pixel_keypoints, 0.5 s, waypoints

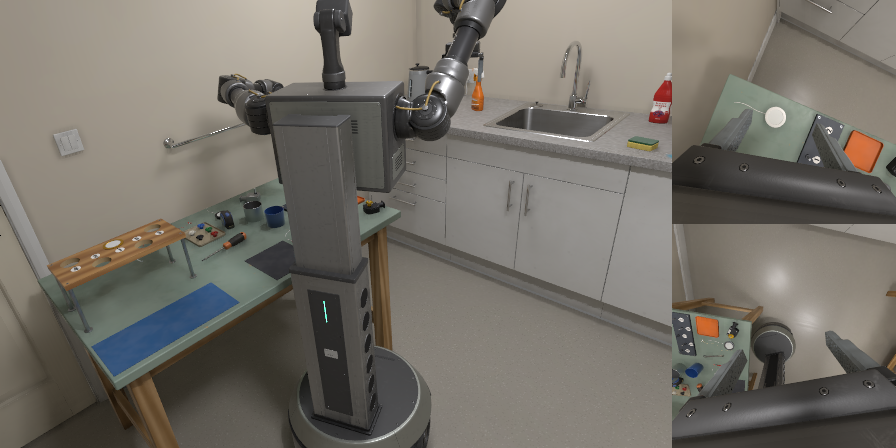R 446 -516 1625, 10 88 47, 92 11 -38, 110. L -188 -380 2124, 31 65 70, 81 20 -55, 84. Base. Camera 870, -10 -88 -47

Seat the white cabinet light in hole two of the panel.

R625228500 L453401539 B500500500
